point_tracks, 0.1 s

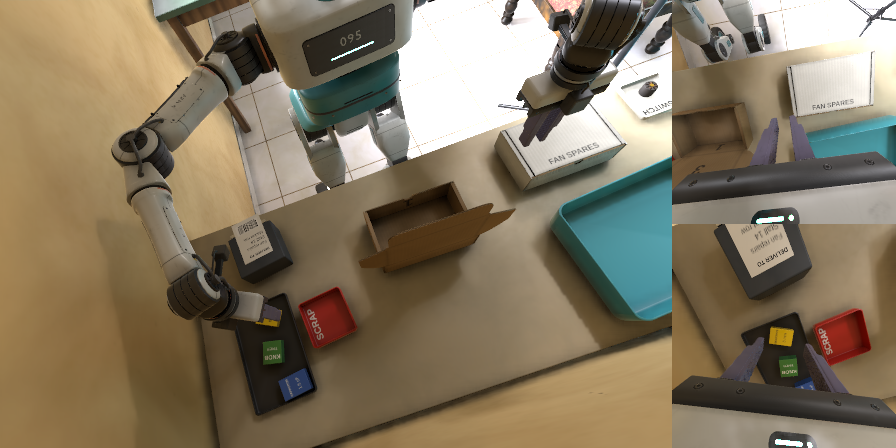R -173 198 770, 18 35 92, 97 8 -22, 74. L 396 -176 692, 16 35 92, 94 -33 -4, 22. Base. Camera 846, -17 -35 -92
0: (233.4, 304.7, 0.660)
1: (238.3, 309.0, 0.780)
2: (277.3, 314.6, 0.760)
10: (558.4, 93.4, 0.581)
11: (542.6, 131.6, 0.691)
12: (522.5, 138.6, 0.693)
base: (0.000, 0.000, 0.000)

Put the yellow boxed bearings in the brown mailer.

0: (236.3, 307.1, 0.678)
1: (240.4, 311.3, 0.798)
2: (278.7, 316.8, 0.778)
10: (558.2, 93.8, 0.582)
11: (542.4, 131.8, 0.691)
12: (522.3, 138.8, 0.693)
